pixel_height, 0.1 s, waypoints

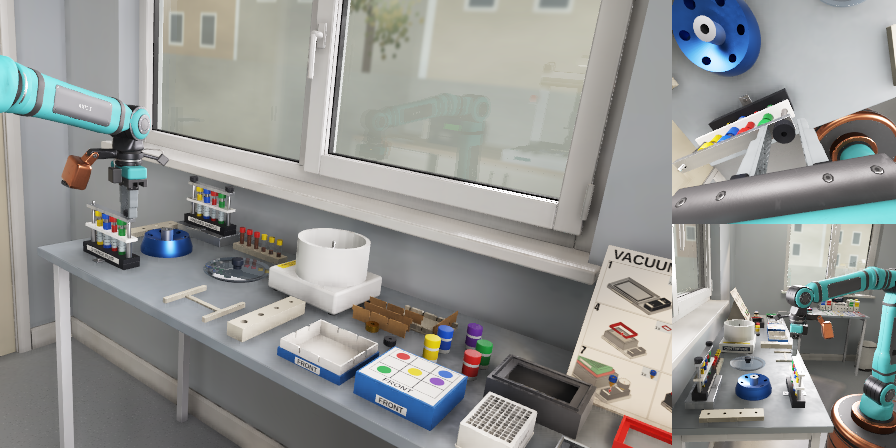R -489 382 1343, 0 100 0, 68 0 -73, 35. Camera 533, 3 26 97, 99 -10 0

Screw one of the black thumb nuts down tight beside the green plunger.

R128210151500507500500
